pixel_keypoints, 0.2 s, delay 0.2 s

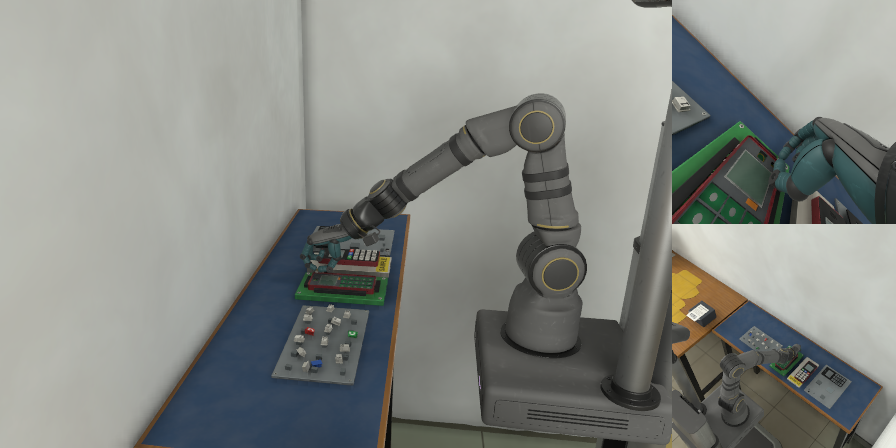R -41 99 1195, -21 92 34, -96 -26 9, 0, tips 15 31 91, 16 45 92, 6 36 58. Base. Camera 538, 0 -94 -35

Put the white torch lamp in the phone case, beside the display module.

R490496503t500504499i500497499m500500500
